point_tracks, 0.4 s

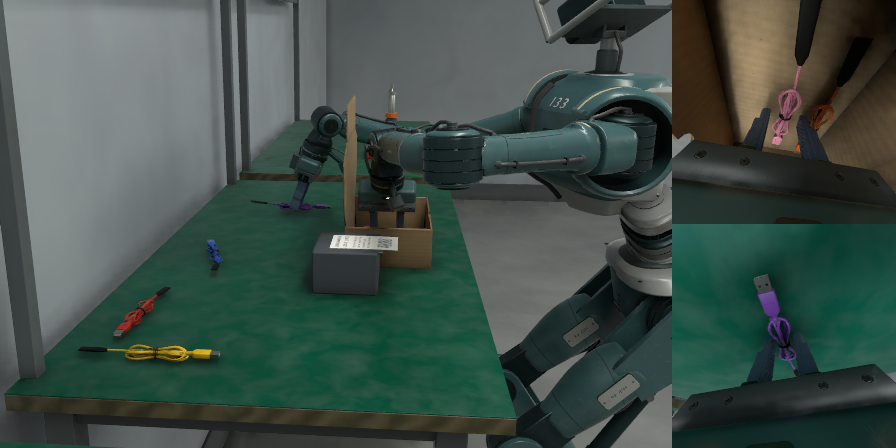R -93 -52 1723, -34 88 32, -17 28 -95, 27. L 104 23 1467, 3 82 58, -100 -2 10, 38. Base. Camera 441, 0 -96 -27
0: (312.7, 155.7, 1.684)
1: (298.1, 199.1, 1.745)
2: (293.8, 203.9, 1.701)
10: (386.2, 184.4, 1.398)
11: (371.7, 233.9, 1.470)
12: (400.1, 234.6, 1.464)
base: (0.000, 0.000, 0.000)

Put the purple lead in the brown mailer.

0: (332.4, 139.0, 1.694)
1: (315.8, 184.3, 1.743)
2: (315.2, 187.6, 1.707)
10: (386.5, 162.8, 1.386)
11: (371.8, 213.8, 1.458)
12: (400.5, 214.4, 1.452)
